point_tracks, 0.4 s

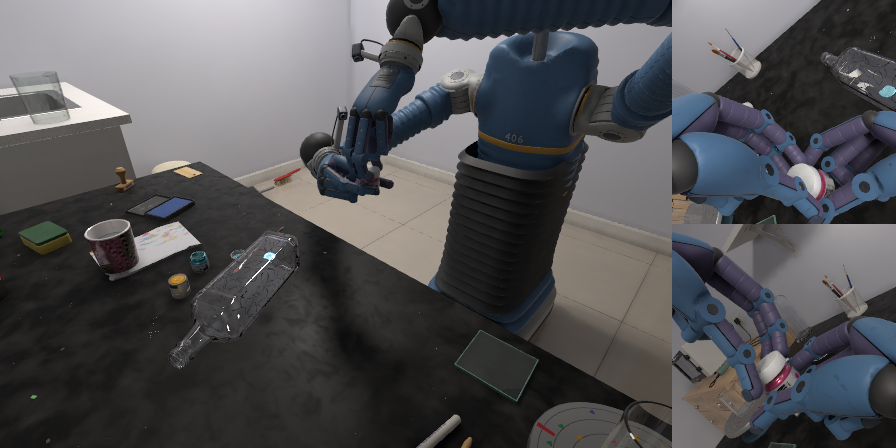R 76 -66 618, 80 33 -50, -59 35 -72, 10, tips 16 29 145, 15 70 142, 6 38 69, -9 36 58. L 57 -93 595, 2 85 52, 53 -45 71, 29, tips 14 -19 145, 24 -63 142, 6 -62 142, -9 -36 58. Camera 459, -1 -86 -50
0: (323.9, 166.2, 0.678)
1: (384.1, 181.9, 0.629)
2: (375.1, 186.8, 0.607)
3: (0.016, 0.029, 0.145)
4: (0.015, 0.070, 0.142)
5: (0.006, 0.038, 0.069)
6: (-0.009, 0.036, 0.058)
10: (372.5, 88.9, 0.532)
11: (376.8, 160.8, 0.612)
12: (362.9, 171.0, 0.578)
13: (0.014, -0.019, 0.145)
14: (0.024, -0.063, 0.142)
15: (0.006, -0.062, 0.142)
16: (-0.009, -0.036, 0.058)

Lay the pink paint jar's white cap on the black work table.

0: (323.5, 165.3, 0.678)
1: (382.1, 181.8, 0.625)
2: (376.1, 185.0, 0.611)
3: (0.018, 0.043, 0.144)
4: (0.017, 0.052, 0.137)
5: (0.007, 0.037, 0.067)
6: (-0.009, 0.036, 0.057)
10: (369.7, 87.4, 0.534)
11: (365.9, 160.6, 0.610)
12: (370.2, 168.4, 0.581)
13: (0.016, -0.033, 0.145)
14: (0.023, -0.055, 0.140)
15: (0.006, -0.056, 0.140)
